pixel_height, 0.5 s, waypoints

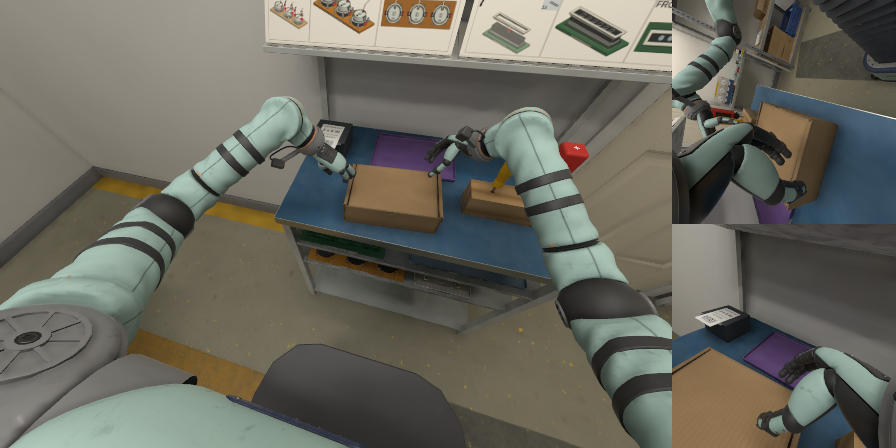R 218 418 447, -53 85 0, 16 10 98, 50, tips 13 8 104, 18 70 106, 4 70 105. L -15 443 447, 10 91 39, -90 -9 43, 32, tips 13 -17 104, 18 -62 105, 3 -62 105. Base. Camera 563, -4 83 55, 100 4 0

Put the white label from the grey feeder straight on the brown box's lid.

R430164145500500500499t500500500i500500500m500500500 L330164116546540536501t500500500i500500500m499500500 B500500500
